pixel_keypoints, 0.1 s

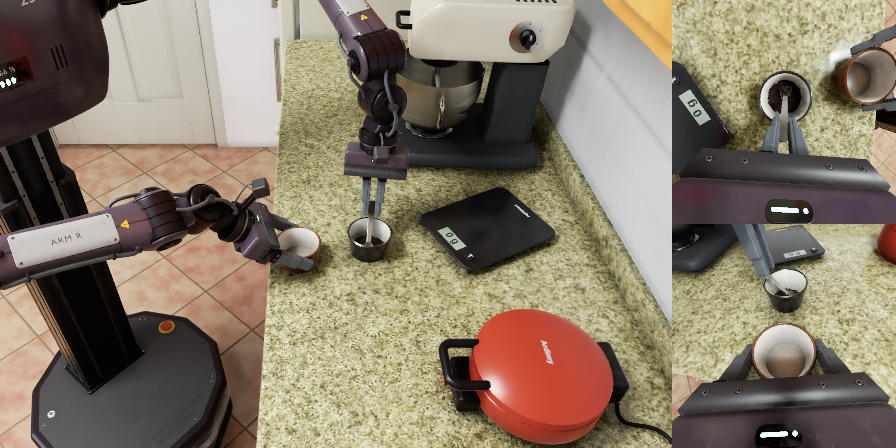R -68 40 1027, 74 31 60, 29 65 -70, 83. L 67 -30 1052, -5 86 50, -99 -9 6, 11. Camera 762, 2 -74 -68

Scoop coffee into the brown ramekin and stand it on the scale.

R407501501457506496468556505 L540380520529472506540473506
